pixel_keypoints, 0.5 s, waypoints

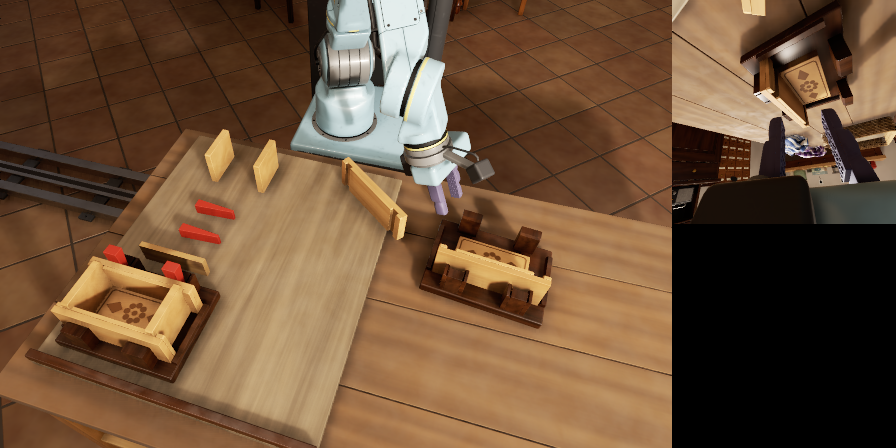R 165 -30 718, 34 77 54, 62 -61 49, 34. Camera 689, 0 -62 -78

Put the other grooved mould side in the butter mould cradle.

R518327626520436615545418601
